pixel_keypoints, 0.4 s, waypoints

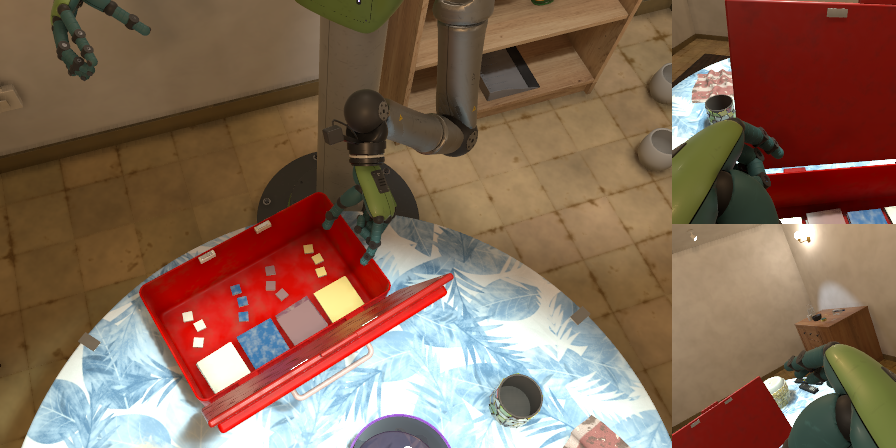R -320 -261 1017, 73 67 8, -46 58 -67, 96, tips 15 -12 123, 21 106 124, 4 106 125, -13 107 122, -28 104 102. L 20 29 1199, -48 74 47, -69 -65 32, 53, tips 15 -1 125, 15 -93 125, 6 -44 74, -10 -40 66, -21 -39 60. Camera 1310, 4 -47 -88

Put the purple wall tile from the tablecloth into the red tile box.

R219148500 L561420506510485499539521501t500500500i500500500m500500500r500500500l500500500
